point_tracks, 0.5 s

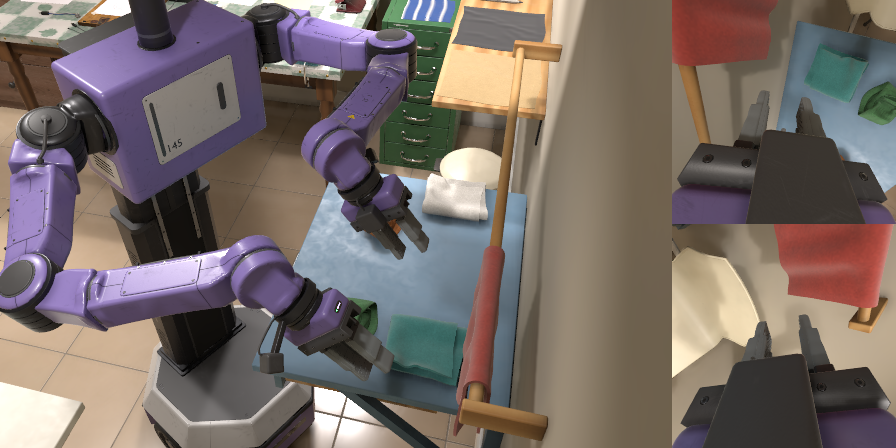R 51 192 885, 72 63 29, 62 -40 -68, 35. L 119 34 1034, 59 68 44, -76 28 58, 35. Base. Camera 1865, -3 -72 -70
0: (307.8, 311.5, 0.851)
1: (359.2, 368.0, 0.904)
2: (385.4, 358.0, 0.866)
10: (366.7, 191.7, 0.982)
11: (395.1, 248.6, 1.050)
12: (423.2, 239.7, 1.018)
base: (0.000, 0.000, 0.000)

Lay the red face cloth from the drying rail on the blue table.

0: (312.7, 312.3, 0.844)
1: (368.0, 366.1, 0.896)
2: (393.9, 353.6, 0.860)
10: (366.6, 195.4, 0.973)
11: (395.7, 252.0, 1.042)
12: (424.1, 242.5, 1.011)
